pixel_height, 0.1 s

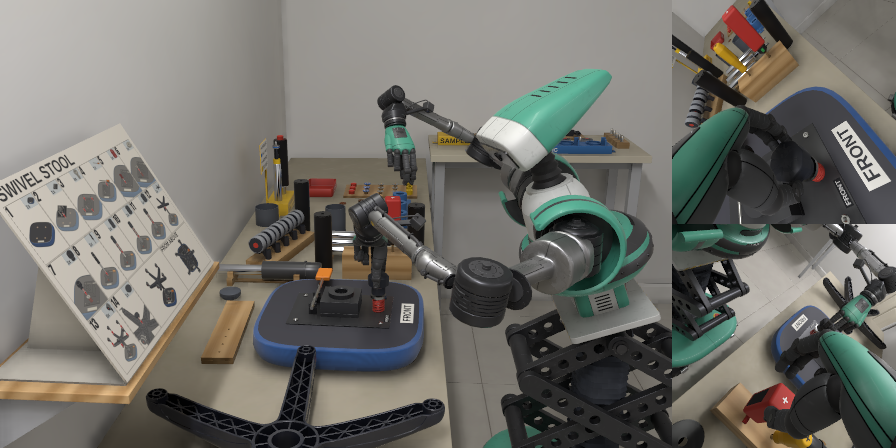R 178 499 1853, 1 100 2, 16 2 -99, 41, tips 15 19 125, 24 74 125, 6 75 126, -10 40 66, -22 39 60. L 81 631 1478, -2 100 2, -12 2 -99, 41, tips 15 -21 124, 24 -78 126, 6 -76 125, -10 -40 63, -21 -40 57. Base. Camera 777, -1 32 95, 100 2 0

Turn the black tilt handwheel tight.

R405176278500500500499t500500500i500500500r500501500l500500500 L377278144500550500485t501489498i499510499m500508498r500500497l500500498 B500500500
